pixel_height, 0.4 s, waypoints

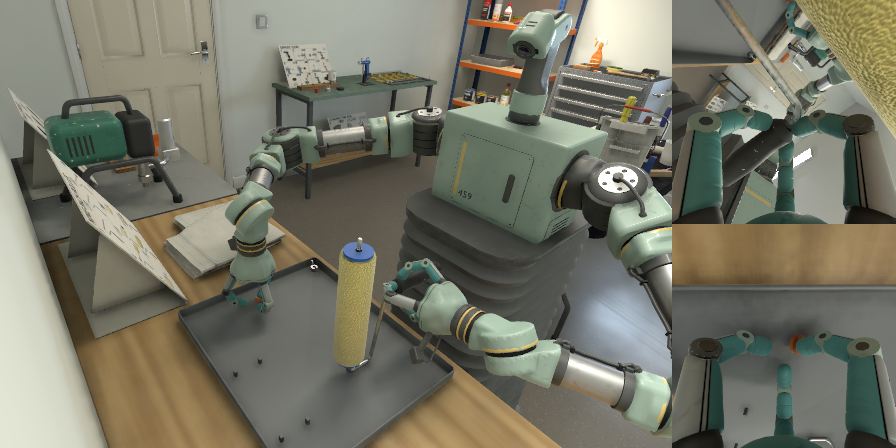R -147 637 721, 0 100 0, 99 0 15, 30, tips 0 -23 133, 20 12 133, -19 12 132. L 137 483 626, -63 12 77, -77 -25 -59, 23, tips 0 17 128, 21 -10 131, -16 -6 130. Base. Camera 654, 3 50 87, 100 -6 0

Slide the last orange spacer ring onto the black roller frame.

R252309007500499500501t500500499i500500500m500500500 L394281171500500500486t501497499i476506484m519502487 B500500500
